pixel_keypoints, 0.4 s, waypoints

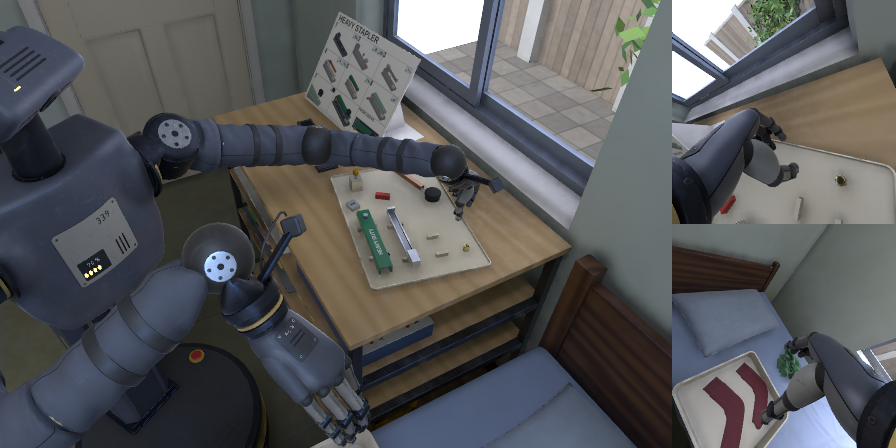R -19 205 614, 3 73 69, 84 36 -41, 96, tips 15 -12 123, 21 106 124, 4 106 125, -13 107 122, -28 104 102. L 308 -36 1205, 3 73 69, -59 57 -57, 25, tips 15 -19 124, 15 -75 125, 6 -43 74, -10 -40 66, -22 -39 60. Base. Camera 880, -3 -73 -69

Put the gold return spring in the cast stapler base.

R478664500446714500524784500 L640419509632486508631470509t500500500i500500500m500500499r499500500l500500500 B500500500
